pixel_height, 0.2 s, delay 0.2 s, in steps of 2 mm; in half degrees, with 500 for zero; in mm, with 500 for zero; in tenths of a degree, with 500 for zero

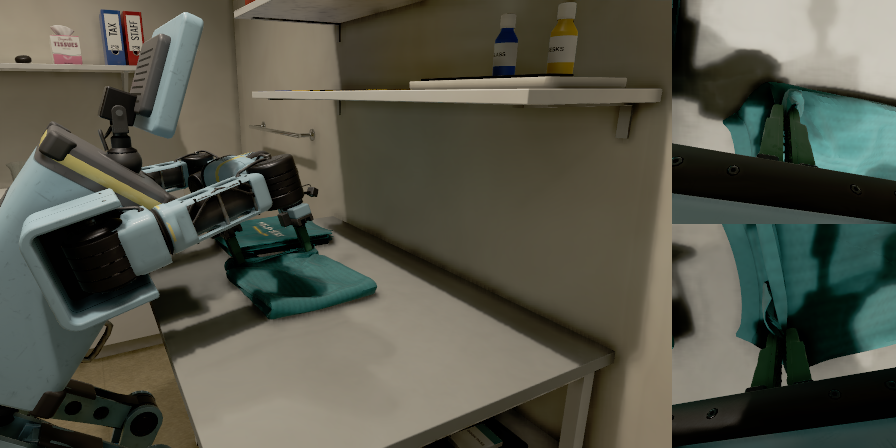R -253 413 1140, 32 95 -2, 51 -19 -84, 7. L -83 412 1233, 31 95 -4, 49 -19 -85, 4. Base. Camera 1236, 0 27 96, 100 0 0

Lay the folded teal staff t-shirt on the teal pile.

R238259410500500500499 L305247411500500500496 B500500500
